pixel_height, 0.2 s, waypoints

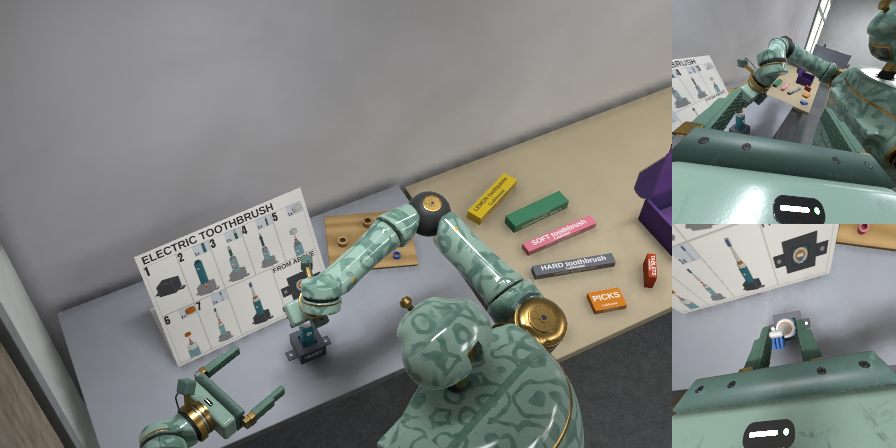R -102 1576 1041, -20 90 39, 89 -1 46, 34. L -178 1385 789, 70 7 71, 72 -2 -70, 110. Base. Camera 1729, -2 77 63, 100 2 0

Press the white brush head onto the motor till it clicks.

R305313153499499500500 L254372343499501499500 B500500500
